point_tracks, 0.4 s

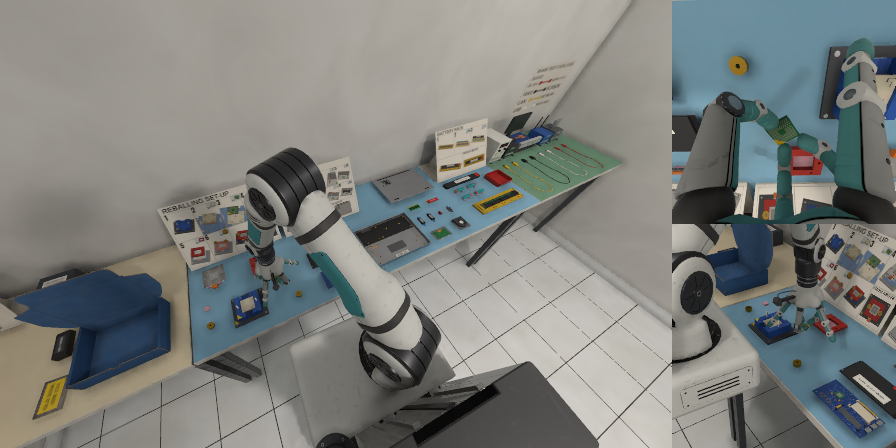R -242 221 901, 0 65 76, -87 -37 32, 31, tips 0 -24 133, 99 -32 141, 14 20 133, -13 18 132, -100 -33 140. Base. Camera 916, 0 -64 -77
0: (267.9, 262.7, 0.810)
1: (279.8, 280.9, 0.893)
2: (269.9, 275.2, 0.910)
3: (0.000, -0.024, 0.133)
4: (0.099, -0.032, 0.141)
5: (0.014, 0.020, 0.133)
6: (-0.013, 0.018, 0.132)
7: (-0.100, -0.033, 0.140)
base: (0.000, 0.000, 0.000)

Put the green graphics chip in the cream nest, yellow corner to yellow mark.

0: (259.9, 267.8, 0.796)
1: (272.3, 282.4, 0.889)
2: (263.0, 283.2, 0.887)
3: (0.000, -0.018, 0.130)
4: (0.100, -0.032, 0.140)
5: (0.011, 0.015, 0.130)
6: (-0.012, 0.014, 0.130)
7: (-0.101, -0.033, 0.139)
